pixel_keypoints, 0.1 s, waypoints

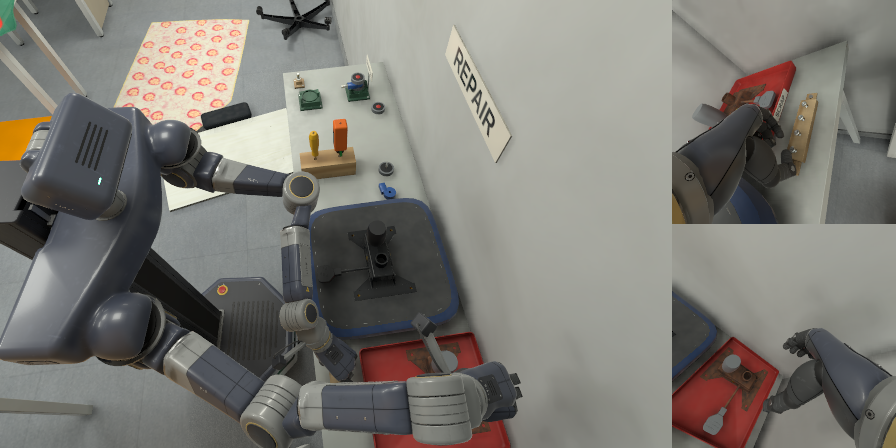R 229 276 617, 2 48 87, 97 -22 10, 88, tips 15 -5 124, 20 98 126, 4 98 125, -13 99 122, -28 99 105. L 4 386 934, 6 52 85, -74 -55 39, 10, tips 18 -29 106, 18 -65 107, 6 -44 74, -10 -40 66, -22 -39 60. Base. Camera 1039, -2 -49 -87

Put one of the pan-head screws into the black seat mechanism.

R656724501600749500660724500t500500500m500500501r500500500l500500501 L498707514496713512505726513t500500500i500500500m500500500r500501500l500500500 B500500500
